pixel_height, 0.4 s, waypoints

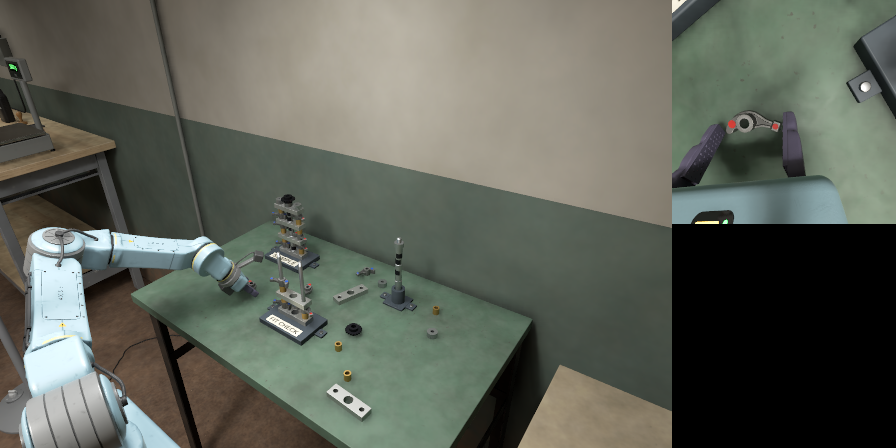R -270 751 1030, 49 82 30, 50 1 -86, 72. Base. Camera 767, -2 47 88, 100 5 0

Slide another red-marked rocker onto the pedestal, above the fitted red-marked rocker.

R252291016500500500450 B500500500
